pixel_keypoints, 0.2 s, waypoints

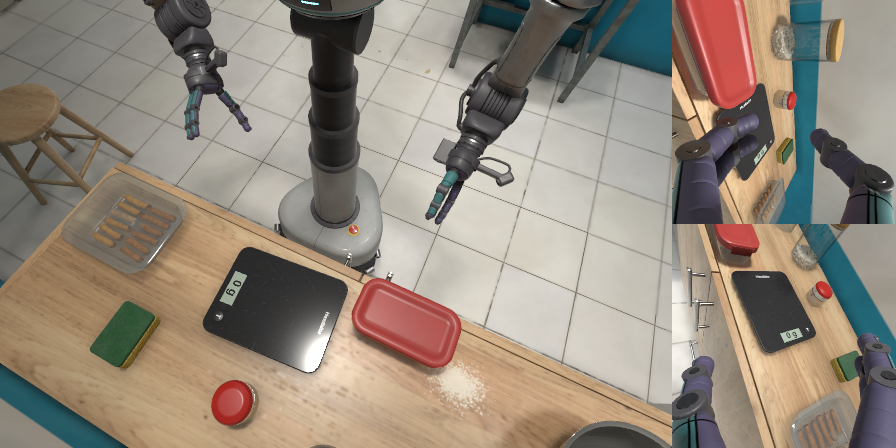R -179 -148 563, 29 95 13, -62 29 -73, 83, tips 0 -50 96, 8 49 97, -8 49 97. L 137 -15 506, -47 88 7, -34 -10 -94, 32, tips 0 22 96, 8 -21 97, -8 -21 97. Camera 657, 0 -45 -89

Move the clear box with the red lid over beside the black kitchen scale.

R368245531413358494349360520i500500500m500500500 L627384536595494505592502516t500500500i500499500m500499500
